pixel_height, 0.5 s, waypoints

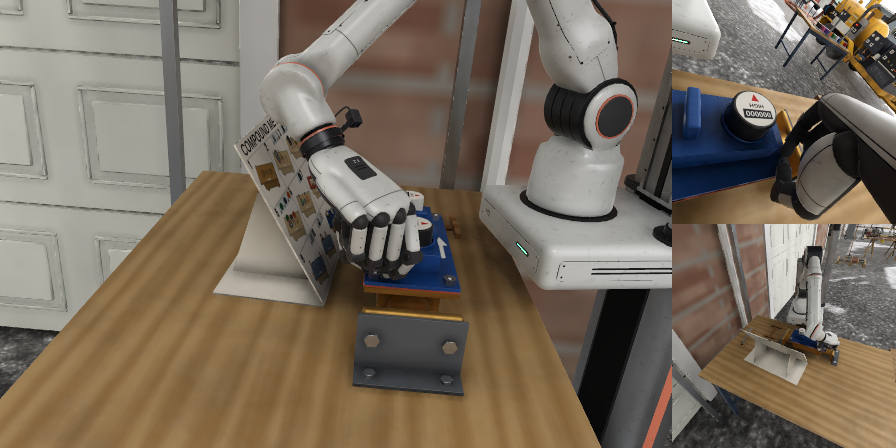R 80 406 746, 6 100 -4, 74 -8 -67, 1, tips 22 51 155, 26 83 157, 9 63 91, -15 60 82, -31 59 74. Base. Camera 516, 2 40 92, 100 -6 0

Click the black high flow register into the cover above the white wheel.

R373276108500521501499t509531481i506470479m500500499r500500499l501500500 B500500500
